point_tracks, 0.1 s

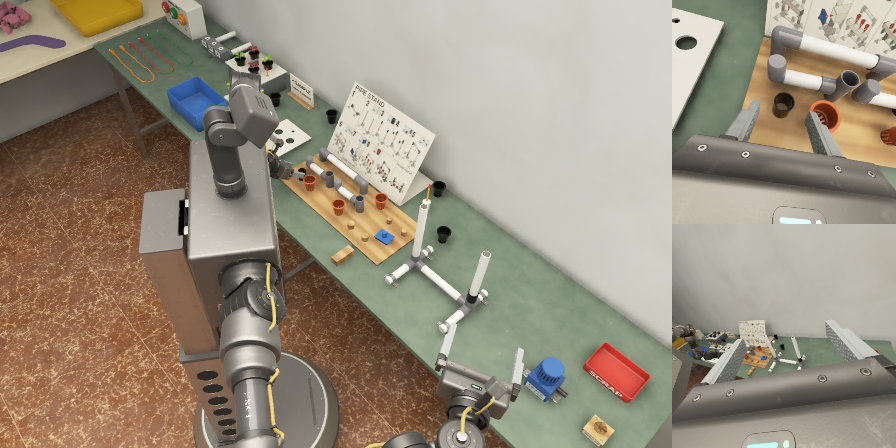R 264 213 978, 37 -63 68, 92 33 -20, 110. L -155 -205 2095, 57 6 82, 65 57 -50, 65. Base. Camera 2294, 0 -65 -76
0: (469.7, 400.5, 0.896)
1: (448.5, 329.3, 0.991)
2: (520.1, 356.7, 0.965)
10: (273.3, 164.4, 1.996)
11: (301.1, 175.0, 2.074)
12: (287.4, 163.4, 2.116)
base: (0.000, 0.000, 0.000)

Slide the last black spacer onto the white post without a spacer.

0: (469.9, 400.2, 0.897)
1: (448.6, 329.1, 0.991)
2: (520.2, 356.5, 0.965)
10: (278.0, 165.9, 2.018)
11: (303.7, 174.9, 2.100)
12: (293.1, 166.1, 2.132)
